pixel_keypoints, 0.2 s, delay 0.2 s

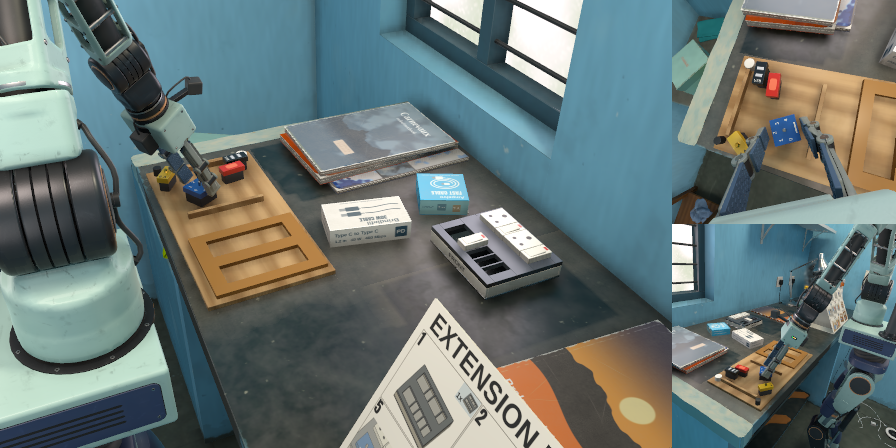R -250 -82 1238, 24 55 80, 81 35 -48, 57. Base. Camera 705, 0 -82 -58

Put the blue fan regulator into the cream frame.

R332366500350424496371439505 B500500500
